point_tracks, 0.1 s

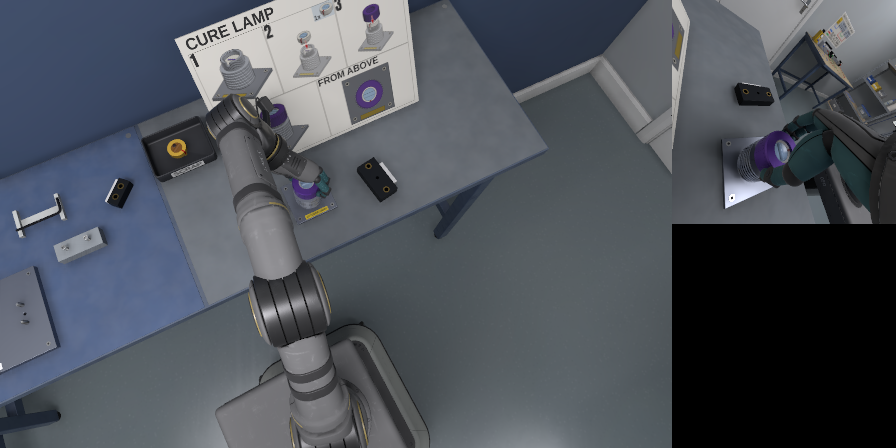R -56 -78 888, 0 29 96, 93 36 -11, 46, tips 13 10 105, 18 69 105, 3 69 106. Base. Camera 904, 0 -29 -96
0: (301.3, 155.3, 0.773)
1: (289.7, 176.1, 0.891)
2: (321.8, 188.4, 0.884)
3: (0.013, 0.010, 0.105)
4: (0.018, 0.069, 0.105)
5: (0.003, 0.069, 0.106)
base: (0.000, 0.000, 0.000)

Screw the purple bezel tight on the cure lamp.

0: (300.5, 154.9, 0.772)
1: (295.7, 173.9, 0.892)
2: (315.6, 190.5, 0.882)
3: (0.014, 0.029, 0.102)
4: (0.017, 0.056, 0.104)
5: (0.004, 0.060, 0.104)
